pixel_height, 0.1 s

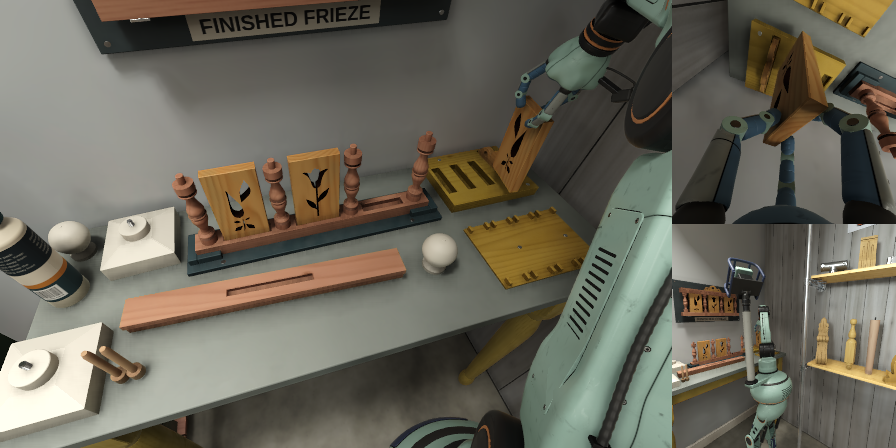R 410 336 601, -5 95 32, -99 -1 -12, 35, tips 0 -12 147, 25 20 147, -25 20 147. Base. Head -17 49. Camera 560, 0 75 66, 100 0 0

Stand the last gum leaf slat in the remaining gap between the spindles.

R542120225500516500485t500512494i500494499m501494499 B500500500
